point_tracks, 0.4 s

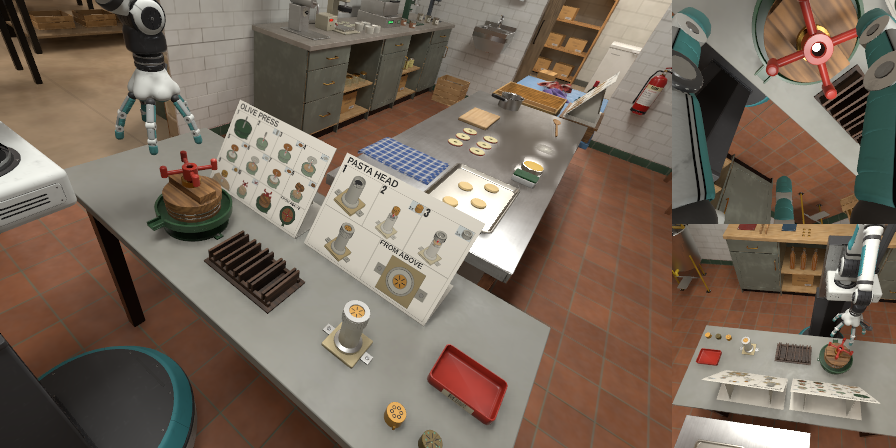R -424 -226 856, -15 76 63, 70 53 -48, 158, tips 0 -90 146, 86 -28 147, 53 73 147, -53 72 146, -86 -28 146. Base. Camera 739, 14 -76 -63
0: (152.0, 80.0, 0.780)
1: (144.8, 116.2, 0.898)
2: (178.9, 145.6, 0.813)
3: (0.000, -0.090, 0.146)
4: (0.086, -0.028, 0.147)
5: (0.053, 0.073, 0.147)
6: (-0.053, 0.072, 0.146)
7: (-0.086, -0.028, 0.146)
base: (0.000, 0.000, 0.000)

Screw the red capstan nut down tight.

done
